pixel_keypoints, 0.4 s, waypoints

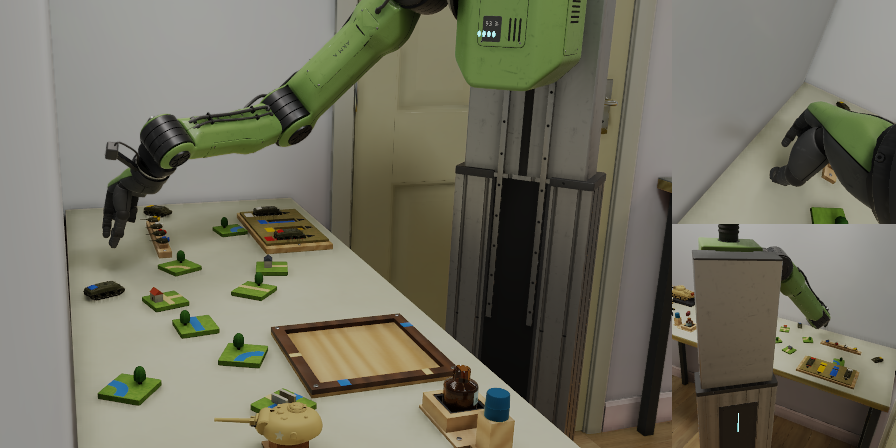R -390 19 1383, -31 94 15, -47 -28 84, 22, tips 15 21 125, 15 73 126, 6 43 74, -10 40 66. Base. Camera 463, 3 -96 -27

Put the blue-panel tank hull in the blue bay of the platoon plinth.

R294417500278521498273509502t500500500i500500499m500500500r500500499 B499500599
